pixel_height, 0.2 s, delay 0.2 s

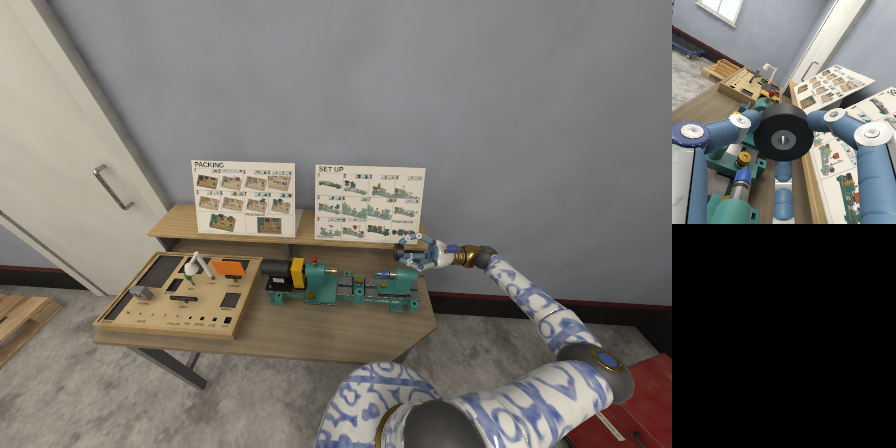R 210 541 468, -100 -1 8, 8 0 100, 50, tips 0 -32 146, 27 16 146, -31 17 146. Base. Head 4 42. Camera 812, 0 67 74, 100 0 0

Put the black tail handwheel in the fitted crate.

R401251271500500500485t499517494i482489493m523486490 B500597500
